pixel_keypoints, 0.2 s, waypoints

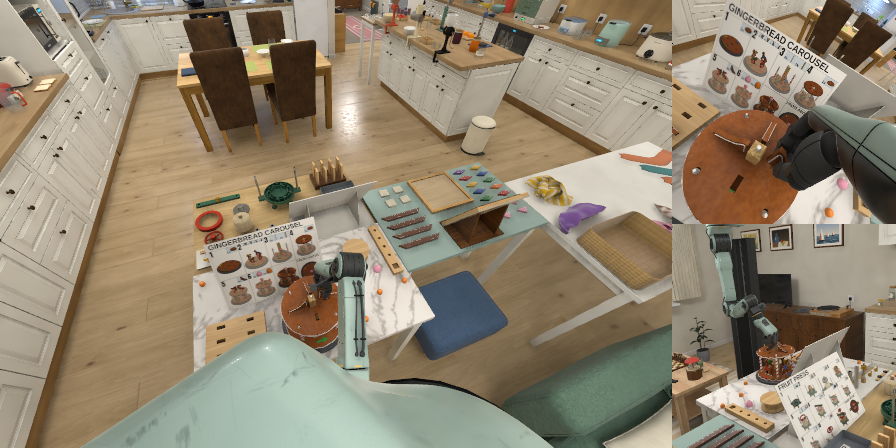R -41 232 886, -6 82 58, -38 -55 74, 4, tips 19 44 148, 31 67 150, 7 66 150, -13 51 68. Base. Head 54 50. Camera 1038, 0 -64 -77

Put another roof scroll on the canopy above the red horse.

R487561503487602506486597497t504527489i497486494m500486492r500500500 B500500500
